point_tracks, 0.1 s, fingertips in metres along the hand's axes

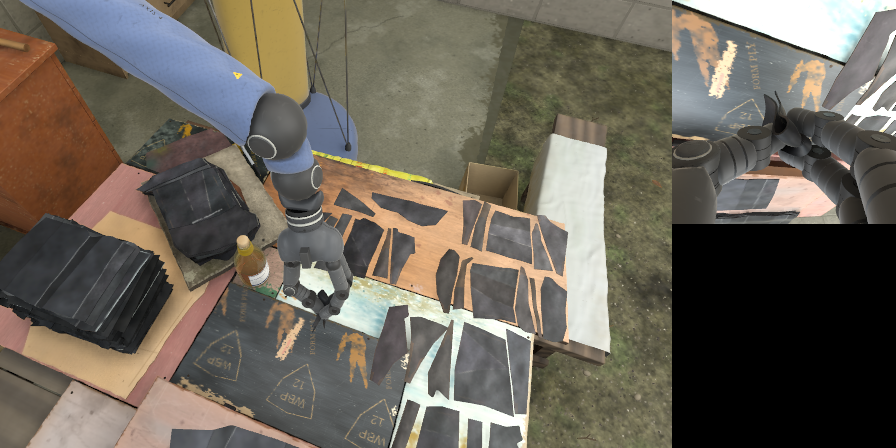R -25 148 829, 13 84 52, 98 -5 -17, 0, tips 0 -8 174, 15 11 177, -15 6 177. Camera 1651, 0 -52 -85
0: (310.6, 250.5, 0.766)
1: (315.8, 303.7, 0.830)
2: (326.5, 303.5, 0.827)
3 thumb: (0.000, -0.008, 0.174)
4 index: (0.015, 0.011, 0.177)
5 middle: (-0.015, 0.006, 0.177)

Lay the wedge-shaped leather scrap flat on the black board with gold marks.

0: (294.7, 286.6, 0.749)
1: (309.0, 334.2, 0.819)
2: (319.5, 333.7, 0.813)
3 thumb: (0.000, -0.004, 0.173)
4 index: (0.015, 0.006, 0.175)
5 middle: (-0.015, 0.001, 0.174)
